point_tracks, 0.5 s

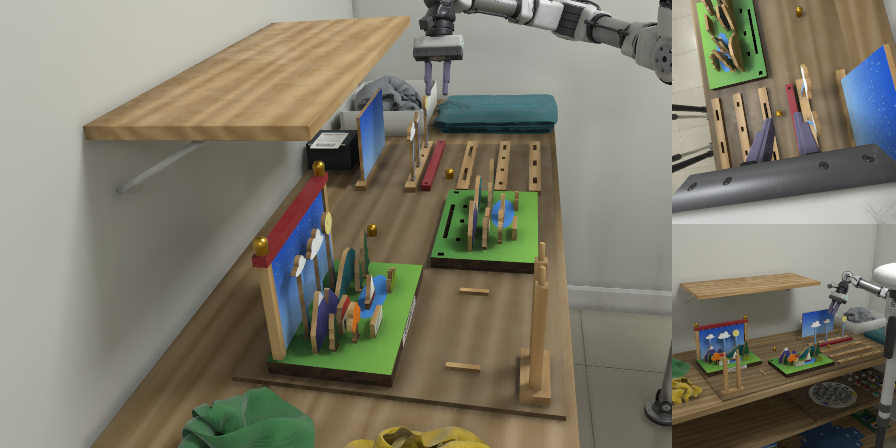R 236 -314 1475, -4 100 1, -96 -4 27, 28. Base. Camera 635, -9 -89 -45
0: (437.8, 37.4, 1.474)
1: (446.0, 88.7, 1.469)
2: (425.5, 89.0, 1.482)
base: (0.000, 0.000, 0.000)

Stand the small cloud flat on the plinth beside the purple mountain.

0: (417.7, 52.4, 1.518)
1: (425.1, 101.8, 1.507)
2: (405.3, 101.9, 1.520)
